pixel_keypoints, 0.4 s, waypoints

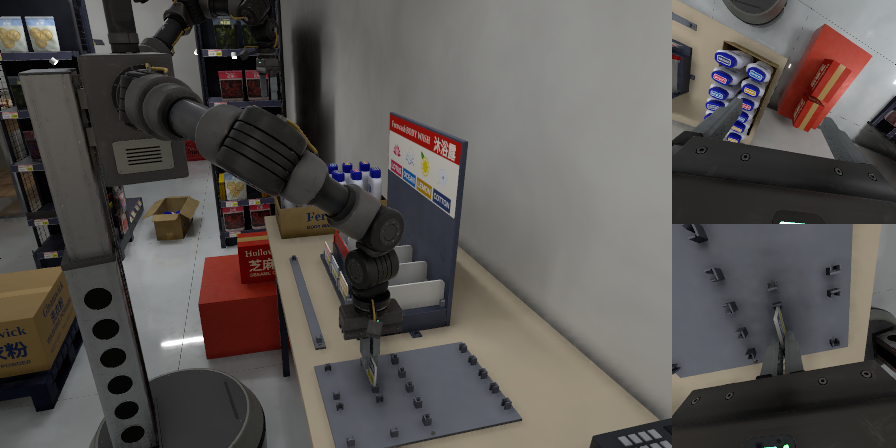R 65 265 847, 1 93 38, -97 9 -20, 5. L -237 -458 1543, 1 93 38, -43 -34 84, 110. Base. Camera 607, -1 -93 -38

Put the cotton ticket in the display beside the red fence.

R533614494537692494528695495 B500500500
